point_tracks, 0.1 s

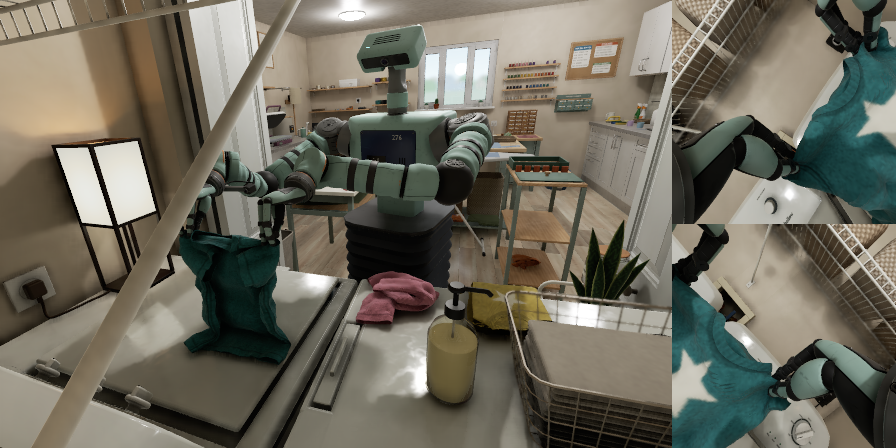R -294 14 655, -11 97 -20, -20 -22 -96, 0, tips 13 31 106, 19 44 106, 1 43 107. L -124 29 601, -11 97 -20, 49 22 84, 0, tips 12 -30 105, 18 -43 106, 2 -39 105. Base. Camera 470, -6 -93 -35
0: (200.1, 173.3, 0.679)
1: (191.5, 230.7, 0.665)
2: (185.3, 228.8, 0.645)
3: (0.013, 0.031, 0.106)
4: (0.019, 0.044, 0.106)
5: (0.001, 0.043, 0.107)
10: (276.9, 177.1, 0.625)
11: (271.0, 239.8, 0.609)
12: (263.8, 237.8, 0.593)
13: (0.012, -0.030, 0.105)
14: (0.018, -0.043, 0.106)
15: (0.002, -0.039, 0.105)
base: (0.000, 0.000, 0.000)

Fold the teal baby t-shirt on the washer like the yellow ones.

0: (207.1, 178.7, 0.700)
1: (199.8, 234.6, 0.688)
2: (194.0, 233.0, 0.669)
3: (0.016, 0.061, 0.093)
4: (0.016, 0.025, 0.097)
5: (0.004, 0.032, 0.101)
10: (281.9, 183.3, 0.646)
11: (277.2, 244.1, 0.633)
12: (270.4, 242.5, 0.616)
13: (0.016, -0.058, 0.093)
14: (0.016, -0.026, 0.098)
15: (0.004, -0.032, 0.101)
